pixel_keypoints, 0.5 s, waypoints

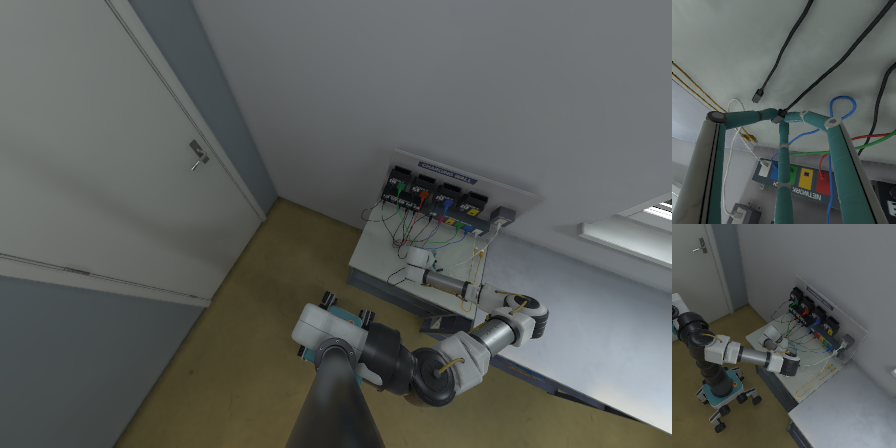R 494 187 1153, 56 19 81, -28 -87 40, 4, tips 0 -17 198, 2 3 199, -4 3 200. Base. Camera 1937, -1 -42 -91

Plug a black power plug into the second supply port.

R565550462575553469564536481t500532487i460475472m543475471 B500500500
